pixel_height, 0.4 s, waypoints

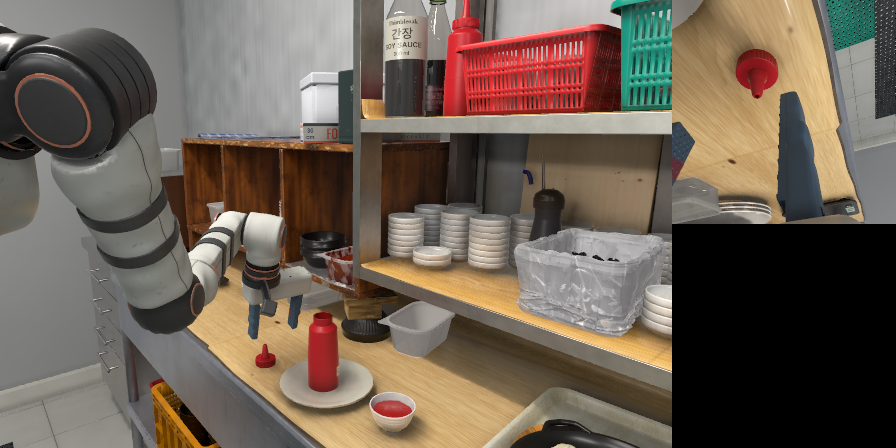R -156 382 850, -15 97 20, -82 -1 -57, 76. Camera 464, 0 20 98, 100 0 0

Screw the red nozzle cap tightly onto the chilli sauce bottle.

R256329084498498498500
